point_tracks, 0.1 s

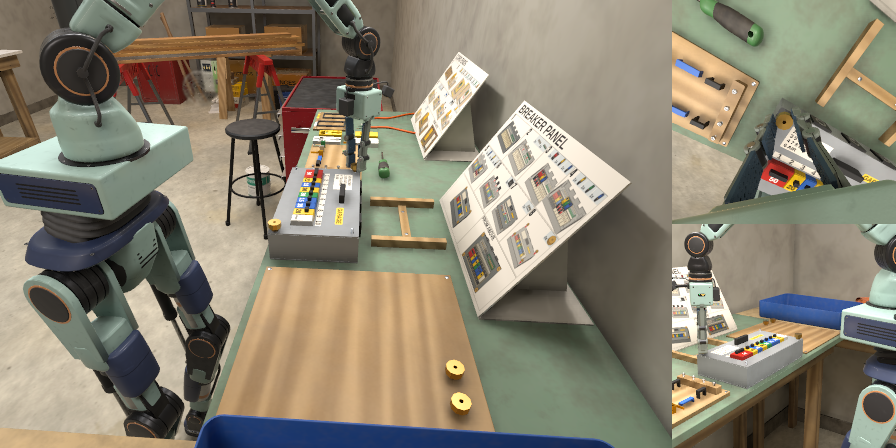R 52 -162 1018, -1 85 53, 67 40 -62, 27. Base. Camera 486, 1 -85 -53
0: (357.0, 113.6, 0.954)
1: (348.9, 157.3, 1.033)
2: (361.8, 162.8, 1.003)
base: (0.000, 0.000, 0.000)

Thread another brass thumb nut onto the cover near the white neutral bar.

0: (356.7, 113.7, 0.956)
1: (347.4, 157.0, 1.037)
2: (363.4, 163.6, 1.000)
